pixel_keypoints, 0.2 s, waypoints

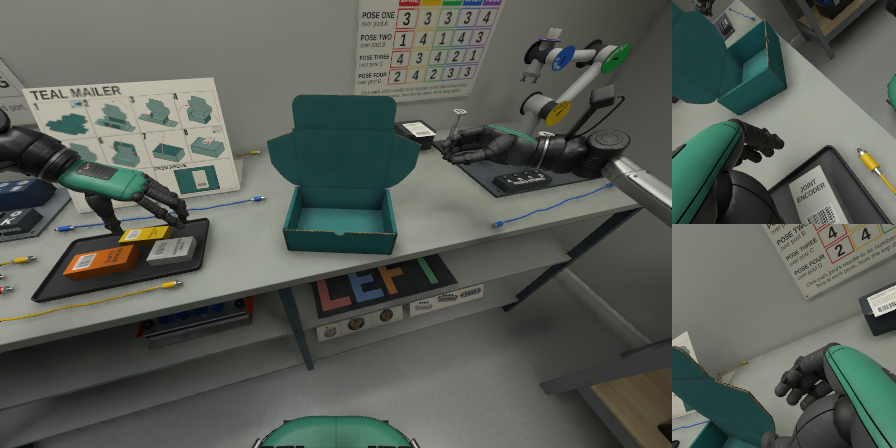R 248 -151 474, -94 28 18, -10 -75 65, 35, tips 14 22 124, 21 72 126, 4 71 125, -12 72 121, -28 74 109. L -367 5 438, 0 70 72, -98 14 -13, 96, tips 15 10 124, 21 -104 125, 4 -104 126, -13 -105 122, -28 -103 103. Base. Head 0 36. Camera 416, 0 -70 -71

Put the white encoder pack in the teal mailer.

R676368517619393515611377509t500500500i500499500r500499500l500500500 L268424500t500500500i500500499m500500500r500501500l500500500
